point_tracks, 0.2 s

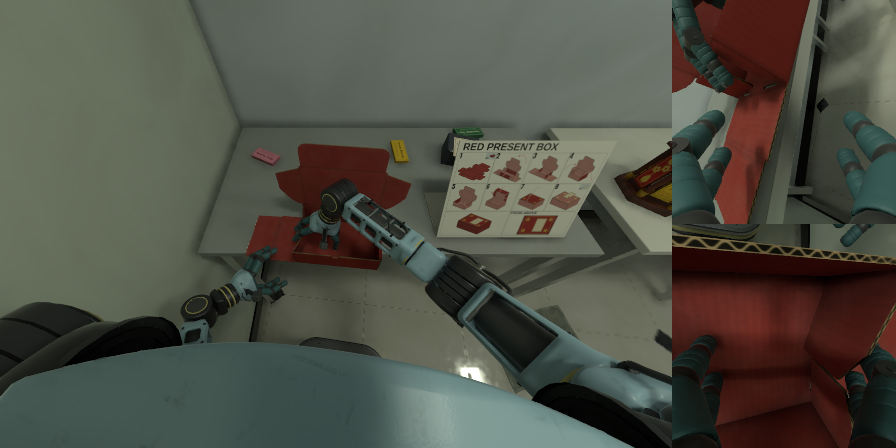R -61 42 701, -31 48 82, -95 -22 -23, 112, tips 19 -64 131, 19 65 131, -19 65 131, -19 -65 132. L -187 130 684, 62 -38 69, 17 92 35, 98, tips 19 58 131, 19 -57 131, -19 -57 132, -19 57 132. Base. Head 8 58. Camera 1432, 0 -53 -85
0: (326.3, 217.2, 0.603)
1: (335.6, 240.7, 0.716)
2: (294.8, 232.1, 0.686)
3: (0.019, -0.064, 0.131)
4: (0.019, 0.065, 0.131)
5: (-0.019, 0.065, 0.131)
6: (-0.019, -0.065, 0.132)
10: (237.7, 288.4, 0.601)
11: (278.9, 281.7, 0.704)
12: (268.5, 248.6, 0.663)
13: (0.019, 0.058, 0.131)
14: (0.019, -0.057, 0.131)
15: (-0.019, -0.057, 0.132)
16: (-0.019, 0.057, 0.132)
base: (0.000, 0.000, 0.000)
head: (0.141, 1.010)

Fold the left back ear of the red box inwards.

0: (327.6, 218.9, 0.610)
1: (333.2, 241.7, 0.722)
2: (297.4, 233.4, 0.692)
3: (0.018, -0.060, 0.132)
5: (-0.019, 0.064, 0.131)
6: (-0.019, -0.062, 0.132)
10: (238.0, 290.5, 0.602)
11: (278.8, 282.6, 0.707)
12: (267.9, 249.8, 0.662)
13: (0.019, 0.059, 0.131)
15: (-0.019, -0.058, 0.132)
16: (-0.019, 0.059, 0.132)
